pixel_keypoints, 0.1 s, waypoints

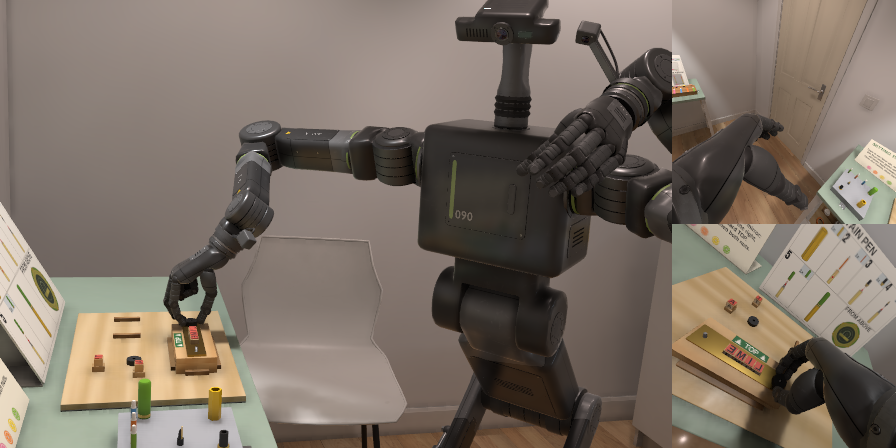R -270 175 1422, -6 98 20, -96 0 -26, 17, tips 14 30 124, 23 63 125, 6 62 125, -10 43 56, -22 42 50. L 235 -65 914, -78 61 14, 10 -10 99, 96, tips 15 12 123, 21 -106 124, 4 -106 125, -13 -107 122, -28 -104 102. Camera 1320, 7 -98 -21

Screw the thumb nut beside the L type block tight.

R357545499360639494349636505t501510497i499495499m500493497r500499501l500500500 L775324500686416499702420499
